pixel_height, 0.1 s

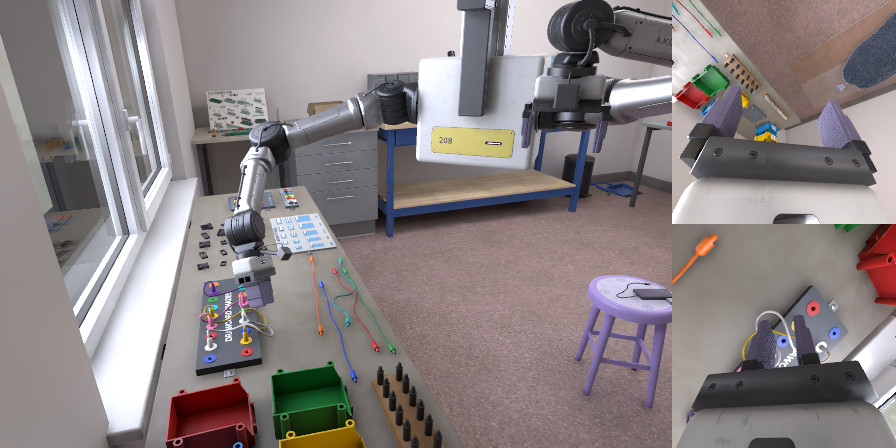R -195 530 854, 20 89 -41, -36 -32 -88, 26. L 367 152 706, 0 100 0, 87 0 -49, 94. Base. Camera 634, -1 37 93, 100 4 0

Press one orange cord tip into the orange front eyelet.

R270296104494508483500 L560140482 B500500500
